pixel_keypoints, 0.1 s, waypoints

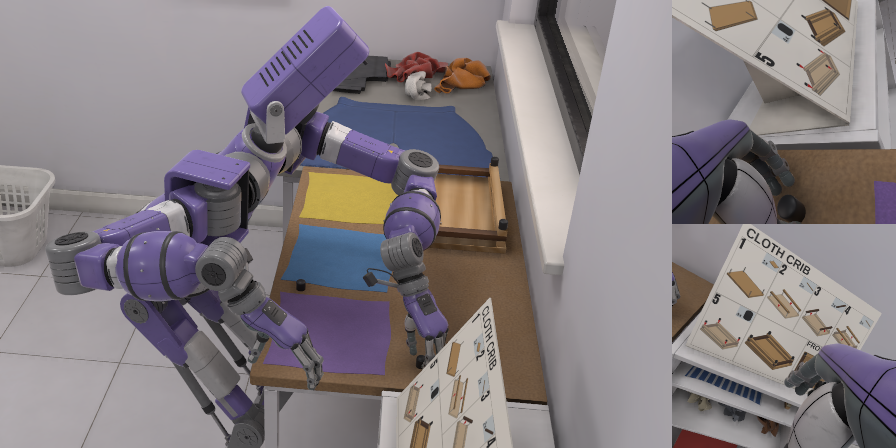R -88 243 1496, -4 85 53, 94 21 -26, 96, tips 15 -12 123, 21 106 124, 4 106 125, -13 107 122. L 175 273 1798, -3 85 53, -57 -45 69, 34, tips 15 -23 124, 24 -71 125, 6 -71 125, -10 -40 66. Base. Camera 1209, 3 -85 -53

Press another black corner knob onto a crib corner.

R448627500417697500480722500 L588629501576688500591707503t500501500i500500500m501500500r500500500 B500500500
